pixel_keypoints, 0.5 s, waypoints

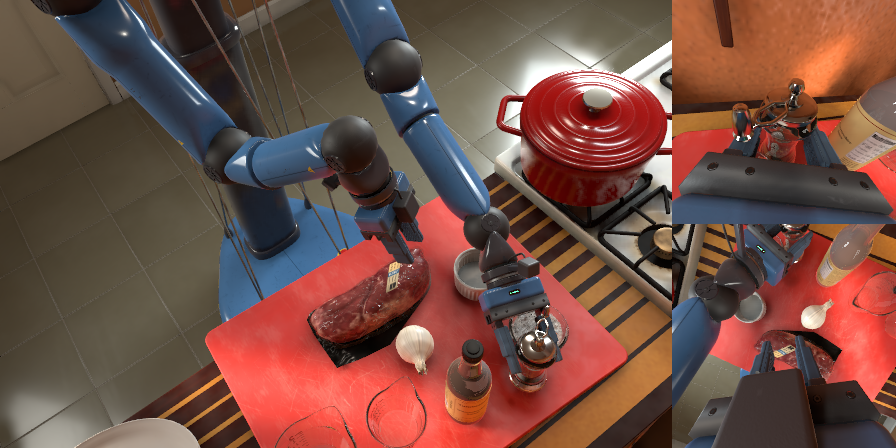R 112 34 973, 42 63 65, -40 78 -48, 32. L 312 214 978, 27 92 -27, -96 27 -4, 56. Camera 1046, -12 -57 -81

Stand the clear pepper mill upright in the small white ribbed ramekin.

R542456500 L670589494676707494716689493
